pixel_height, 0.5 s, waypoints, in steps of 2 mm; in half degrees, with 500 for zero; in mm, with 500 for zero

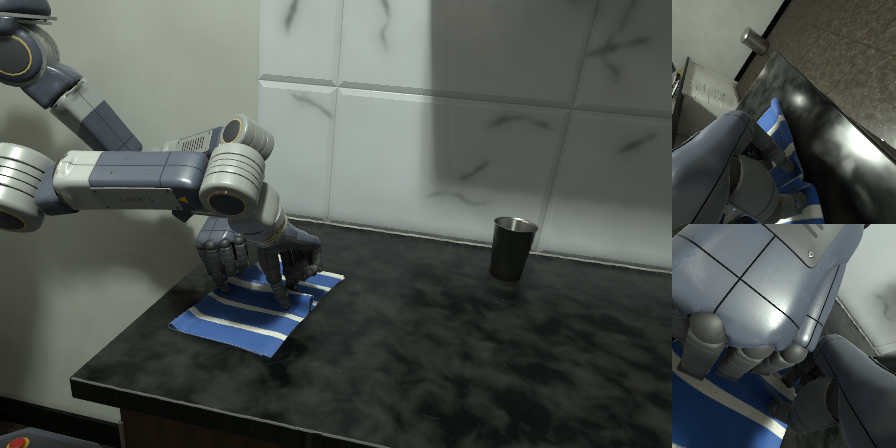R -44 363 623, 20 98 -7, 32 0 95, 0, tips 15 35 124, 16 57 126, 6 43 74, -10 40 66, -22 39 59. L -144 363 651, 20 98 -7, 31 1 95, 18, tips 15 -15 125, 17 -52 126, 6 -44 74, -10 -40 66, -21 -39 59. Camera 1219, 3 36 93, 100 -7 0

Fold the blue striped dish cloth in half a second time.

R288297427499500501499t500509500i501491498m500500500r500500500l501500499 L227285426501500500482t501483498i503512495m500500497r500500497l500500497
